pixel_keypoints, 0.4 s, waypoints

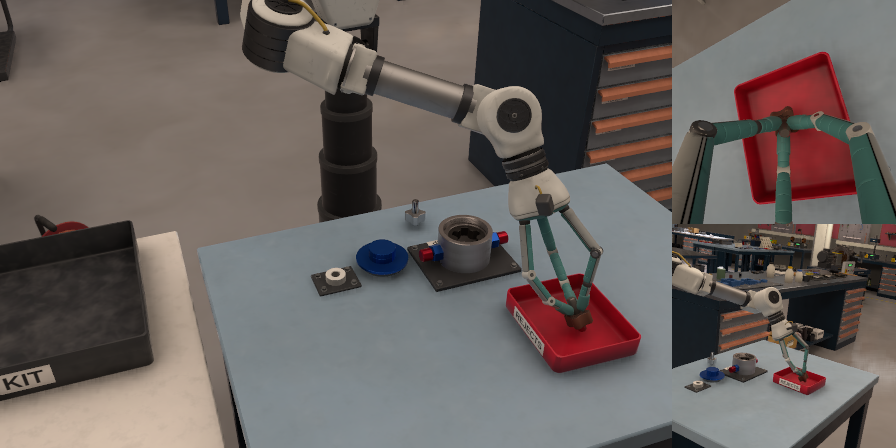R 345 117 1017, 36 93 13, -73 19 65, 7, tips 0 -9 199, 9 5 199, -9 5 199. Camera 730, -4 -83 -56

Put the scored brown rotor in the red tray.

R708511504742623505727625502t500512496i480488490m518490491
